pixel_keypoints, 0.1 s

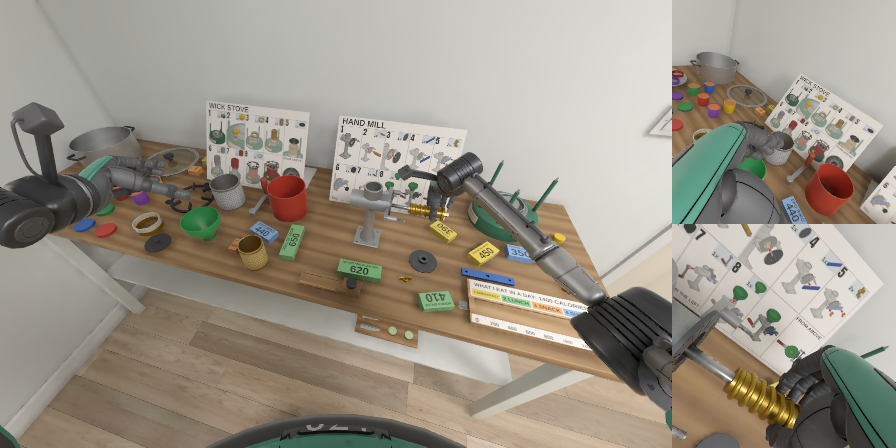R 263 -36 713, 5 71 70, 27 -69 68, 28, tips 13 26 124, 22 68 126, 4 69 125, -12 69 121, -27 65 110. L -303 -80 472, 58 -2 82, 71 51 -49, 96, tips 15 12 123, 21 -106 124, 4 -106 125, -13 -107 122, -28 -104 102. Base. Head 0 46. Camera 649, 0 -70 -72

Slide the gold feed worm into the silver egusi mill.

R591420505583481512583470498t504541481i498475491m501487496r500495499l500500500 L242418500m500500500 B500500500
